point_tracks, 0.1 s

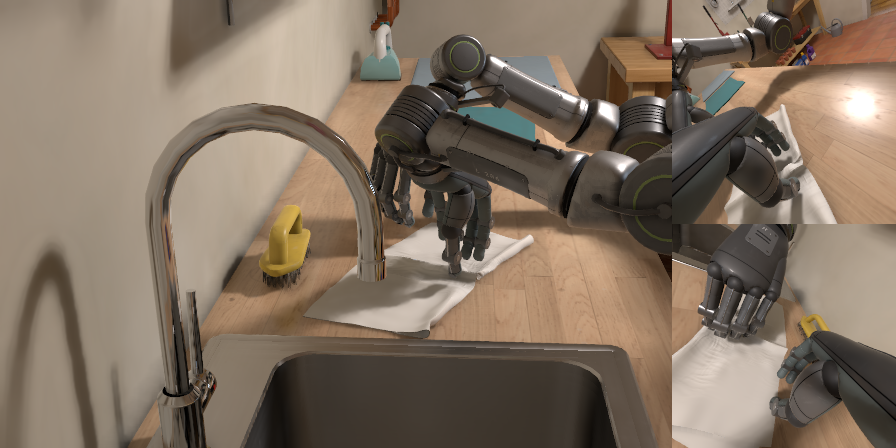R 127 -19 1410, 4 94 35, -75 26 -61, 31, tips 18 31 148, 25 79 149, 5 80 149, -15 80 145, -33 83 130. L 181 47 1260, 5 93 36, -54 33 -78, 45, tips 18 -24 148, 25 -87 149, 5 -87 149, -15 -87 145, -33 -90 130. Camera 527, -4 -94 -35
0: (415.2, 136.8, 1.367)
1: (426.9, 206.9, 1.425)
2: (404.2, 215.2, 1.394)
3: (0.018, 0.031, 0.148)
4: (0.025, 0.079, 0.149)
5: (0.005, 0.080, 0.149)
6: (-0.015, 0.080, 0.145)
7: (-0.033, 0.083, 0.130)
10: (464.7, 174.7, 1.217)
11: (454.0, 264.6, 1.235)
12: (473.9, 248.1, 1.285)
13: (0.018, -0.024, 0.148)
14: (0.025, -0.087, 0.149)
15: (0.005, -0.087, 0.149)
16: (-0.015, -0.087, 0.145)
17: (-0.033, -0.090, 0.130)

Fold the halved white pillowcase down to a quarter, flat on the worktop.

0: (423.0, 136.7, 1.387)
1: (434.3, 206.6, 1.441)
2: (411.1, 212.8, 1.418)
3: (0.018, 0.035, 0.148)
4: (0.025, 0.077, 0.149)
5: (0.005, 0.078, 0.149)
7: (-0.033, 0.082, 0.130)
10: (464.9, 174.4, 1.217)
11: (454.2, 264.3, 1.235)
12: (474.2, 247.8, 1.285)
17: (-0.033, -0.091, 0.130)
